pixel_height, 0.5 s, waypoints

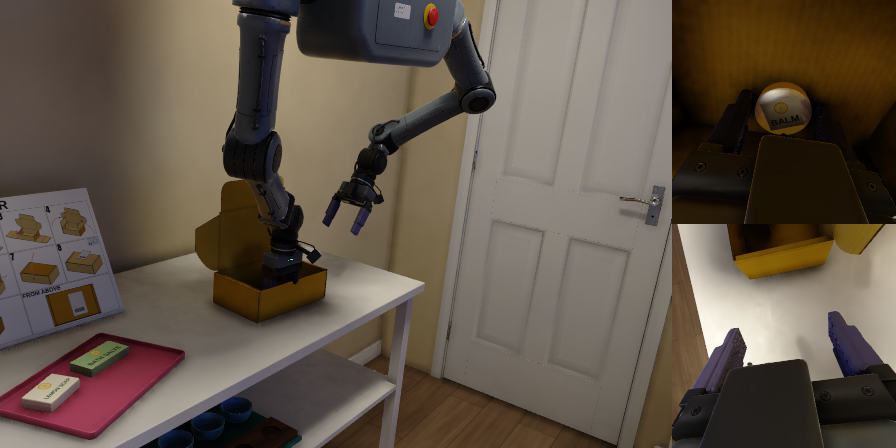R 54 448 1633, -36 83 -43, -77 0 64, 90. L -88 592 1425, -1 100 -1, 63 1 77, 66. Base. Camera 610, 2 26 96, 100 -9 0

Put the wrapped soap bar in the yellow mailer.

R340224162 L279268096500501500500 B500500500
